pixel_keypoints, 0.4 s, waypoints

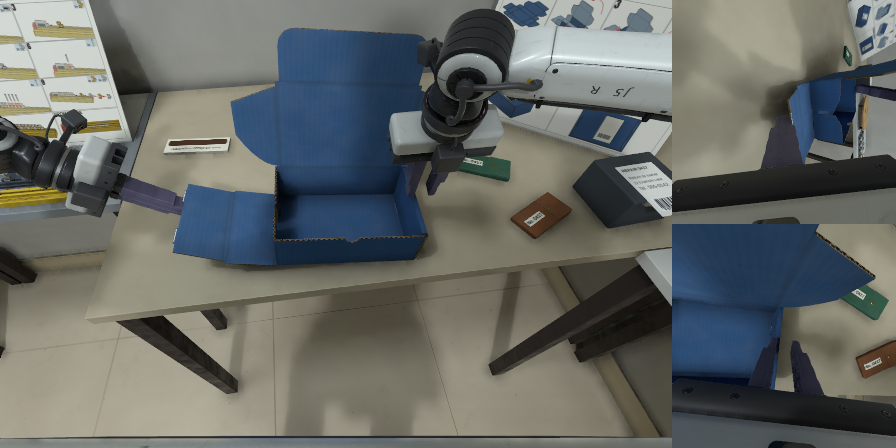R 141 -62 548, 5 36 93, 100 -9 -2, 23. L -248 -24 569, 77 30 56, 63 -49 -60, 0. Base. Head 0 54. Camera 1299, 0 -59 -81

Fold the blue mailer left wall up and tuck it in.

R585392524563454521592449515 L311455474393480471388488475 B500500500
